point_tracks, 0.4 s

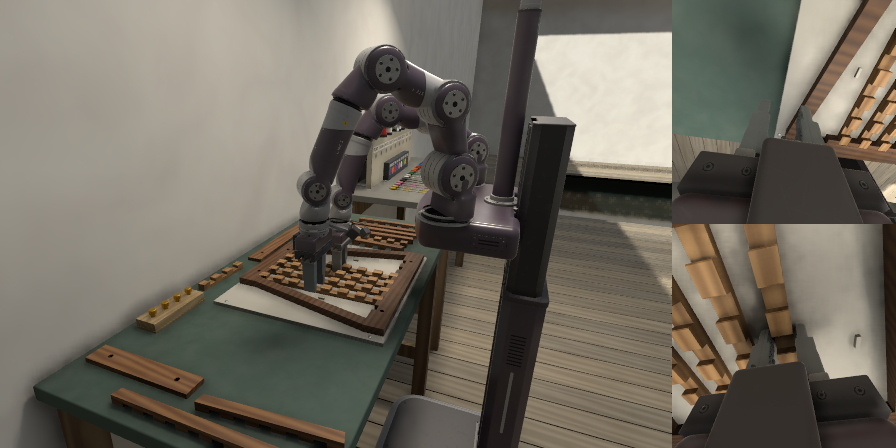R 11 131 1267, -1 94 33, 38 -30 87, 29. L -49 134 937, -1 94 33, 39 -30 87, 34. Base. Camera 566, 1 -94 -33
0: (338.8, 229.0, 1.227)
1: (335.5, 268.5, 1.246)
2: (341.4, 262.3, 1.288)
10: (313.1, 232.4, 0.897)
11: (318.4, 276.3, 0.961)
12: (308.3, 286.3, 0.914)
base: (0.000, 0.000, 0.000)

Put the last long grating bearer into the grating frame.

0: (338.9, 225.6, 1.224)
1: (335.6, 265.2, 1.243)
2: (341.5, 259.1, 1.285)
10: (313.1, 232.3, 0.897)
11: (318.5, 276.3, 0.961)
12: (308.3, 286.3, 0.914)
